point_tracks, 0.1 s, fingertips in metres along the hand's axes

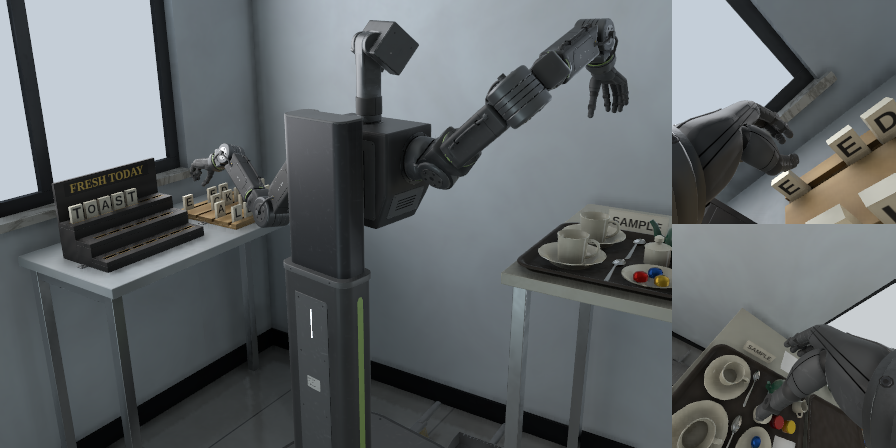R 609 -261 1636, 3 95 32, 70 -24 67, 81, tips 13 -10 103, 18 89 104, 3 90 105, -11 90 102, -24 88 86. L -463 -148 2425, -35 76 54, 73 59 -35, 22, tips 12 -22 104, 20 -56 106, 5 -57 106, -9 -34 55, -18 -33 50. Base. Camera 713, -3 -95 -32
0: (604.8, 56.4, 1.598)
1: (589.6, 112.8, 1.602)
2: (609.6, 106.7, 1.669)
3 thumb: (0.013, -0.010, 0.103)
4 index: (0.018, 0.089, 0.104)
5 middle: (0.003, 0.090, 0.105)
6 ring: (-0.011, 0.090, 0.102)
7 little: (-0.024, 0.088, 0.086)
10: (208.4, 150.8, 2.360)
11: (203.5, 183.0, 2.418)
12: (195.3, 176.1, 2.433)
13 thumb: (0.012, -0.022, 0.104)
14 index: (0.020, -0.056, 0.106)
15 middle: (0.005, -0.057, 0.106)
16 ring: (-0.009, -0.034, 0.055)
17 little: (-0.018, -0.033, 0.050)
base: (0.000, 0.000, 0.000)

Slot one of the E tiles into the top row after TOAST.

0: (604.9, 56.4, 1.598)
1: (589.6, 112.8, 1.603)
2: (609.6, 106.8, 1.670)
10: (217.7, 153.5, 2.407)
11: (212.7, 185.0, 2.465)
12: (204.6, 178.2, 2.480)
13 thumb: (0.012, -0.021, 0.104)
16 ring: (-0.009, -0.034, 0.054)
